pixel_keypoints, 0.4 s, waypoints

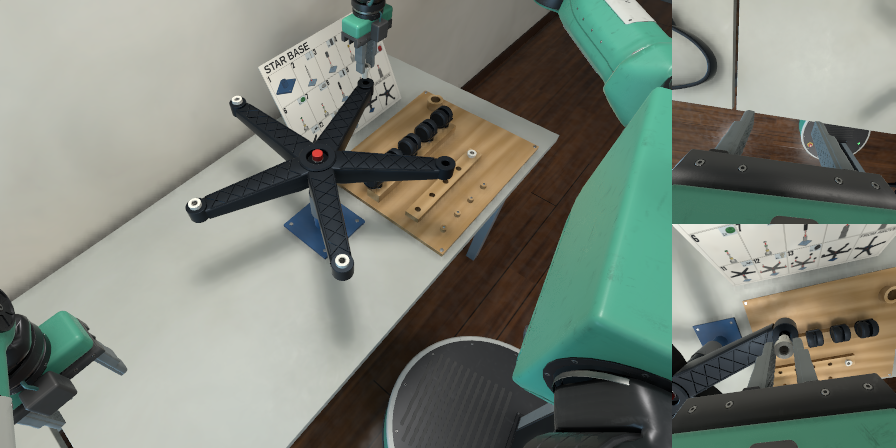R 68 -369 930, 2 57 82, 70 -59 39, 22. L -303 202 488, 4 57 82, 69 -61 39, 72. Base. Camera 843, -3 -57 -82

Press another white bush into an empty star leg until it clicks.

R532188507526267510532261501 L183704500 B500500500
